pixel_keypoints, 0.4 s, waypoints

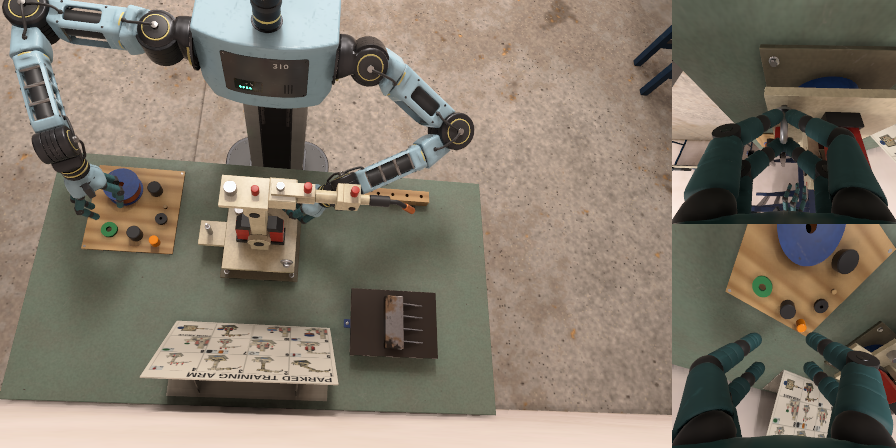R -575 -49 1159, 4 53 85, 84 -48 25, 45, tips 19 -31 131, 19 31 131, -19 30 131, -19 -30 131. L -124 -44 1303, -69 20 70, -4 95 -31, 1, tips 18 9 129, 19 -8 129, -19 -5 130, -19 4 130. Base. Camera 1325, 11 -33 -94

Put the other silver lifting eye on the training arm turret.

R246425500256480499284459501t500500500i500500500m500501500r500499500 L483461503455479503455473501t500499500i500502499m500501500r500500500
